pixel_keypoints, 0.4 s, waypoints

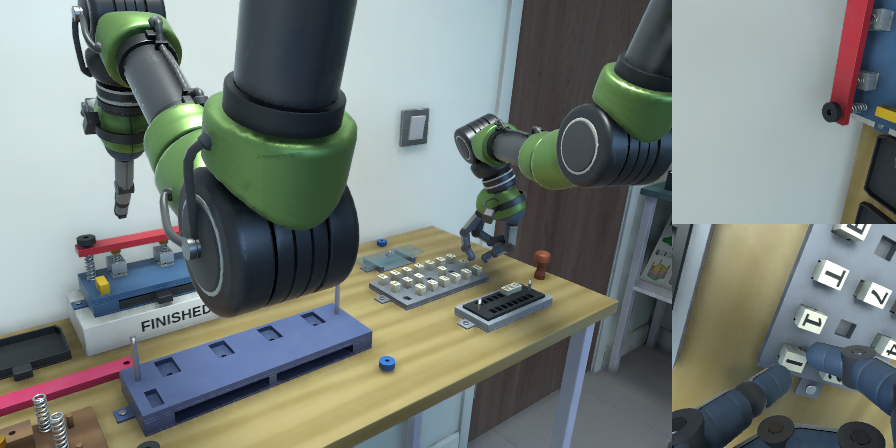R 296 62 1060, -15 88 46, -87 -33 36, 0, tips 0 -4 144, 12 21 146, -12 -22 98. L -315 -91 736, -49 28 82, 30 94 -14, 126, tips 0 75 145, 12 -74 147, -12 -74 147. Base. Camera 471, 2 -94 -34

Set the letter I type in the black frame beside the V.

R653459533647542521637542513t500500501i500500500m500500500 L287344500 B500500500
